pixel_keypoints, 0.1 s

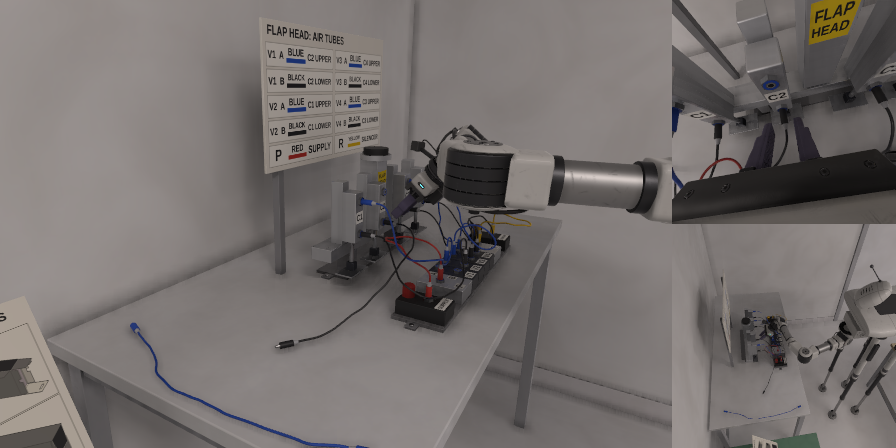R 154 -31 1113, -56 61 55, 54 -24 81, 28. Base. Camera 1300, 1 -96 -28

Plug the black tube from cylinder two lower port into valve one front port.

R609402478569458475576452477 B500500500
